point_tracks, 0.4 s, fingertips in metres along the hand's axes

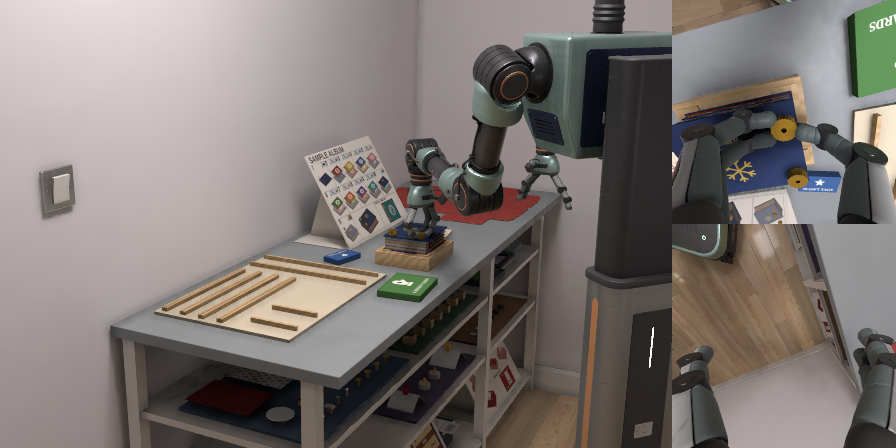R 623 -66 2595, 4 96 28, -63 -19 75, 126, tips 0 -86 139, 12 85 140, -12 85 140. L 227 35 2352, 0 96 27, -68 20 -70, 17, tips 0 19 129, 12 -16 131, -12 -15 131. Base. Camera 741, 0 -96 -26
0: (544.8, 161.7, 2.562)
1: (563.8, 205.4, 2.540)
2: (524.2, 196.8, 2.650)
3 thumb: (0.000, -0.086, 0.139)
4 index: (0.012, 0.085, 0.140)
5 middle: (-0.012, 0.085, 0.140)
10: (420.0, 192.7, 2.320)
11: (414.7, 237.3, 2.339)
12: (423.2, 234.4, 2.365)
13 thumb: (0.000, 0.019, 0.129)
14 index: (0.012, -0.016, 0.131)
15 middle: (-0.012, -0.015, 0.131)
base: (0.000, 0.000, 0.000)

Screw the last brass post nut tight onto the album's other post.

0: (545.0, 161.7, 2.562)
1: (563.9, 205.4, 2.540)
2: (524.4, 196.8, 2.650)
3 thumb: (0.000, -0.086, 0.138)
5 middle: (-0.012, 0.085, 0.141)
10: (420.3, 192.8, 2.319)
11: (415.1, 235.9, 2.353)
12: (423.5, 236.0, 2.351)
13 thumb: (0.000, 0.013, 0.127)
14 index: (0.012, -0.011, 0.128)
15 middle: (-0.012, -0.009, 0.129)
